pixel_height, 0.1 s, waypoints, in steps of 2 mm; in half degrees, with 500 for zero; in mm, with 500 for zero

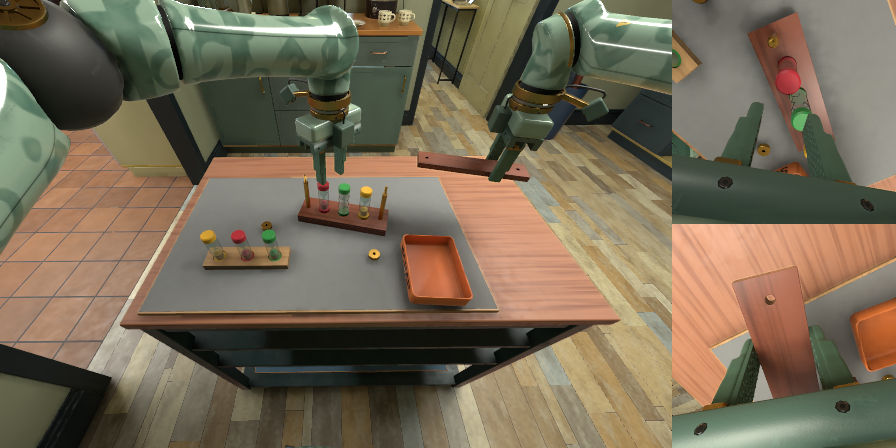R 319 295 417, 0 100 0, -23 0 -97, 45. L -11 302 409, 0 100 0, 73 1 68, 38. Camera 1234, 0 74 67, 100 0 0

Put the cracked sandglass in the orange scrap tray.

R514166469500499500496 L343176459501499500500
